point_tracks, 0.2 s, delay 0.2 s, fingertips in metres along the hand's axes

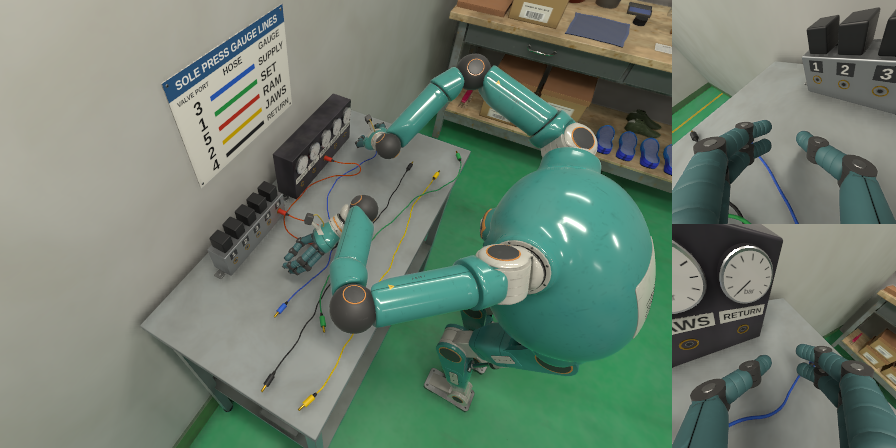R 111 -303 1345, -16 -35 92, 86 -50 -4, 26, tips 0 -22 146, 12 21 147, -12 21 147. L -118 97 1028, -80 57 19, -16 -51 85, 26, tips 0 22 146, 12 -21 146, -12 -21 146. Base. Camera 945, 1 -62 -78
0: (376.8, 139.1, 1.234)
1: (361.8, 137.1, 1.346)
2: (373.7, 130.0, 1.344)
3 thumb: (0.000, -0.022, 0.146)
4 index: (0.012, 0.021, 0.147)
5 middle: (-0.012, 0.021, 0.147)
10: (326.2, 234.4, 1.005)
11: (288.7, 255.4, 1.047)
12: (289.8, 266.0, 1.008)
13 thumb: (0.000, 0.022, 0.146)
14 index: (0.012, -0.021, 0.146)
15 middle: (-0.012, -0.021, 0.146)
base: (0.000, 0.000, 0.000)

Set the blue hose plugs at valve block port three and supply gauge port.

0: (375.6, 128.0, 1.284)
1: (372.7, 125.9, 1.401)
2: (385.7, 123.1, 1.389)
5 middle: (-0.012, 0.022, 0.146)
10: (313.2, 250.7, 0.986)
11: (279.5, 282.7, 1.009)
12: (287.0, 293.4, 0.974)
14 index: (0.012, -0.022, 0.146)
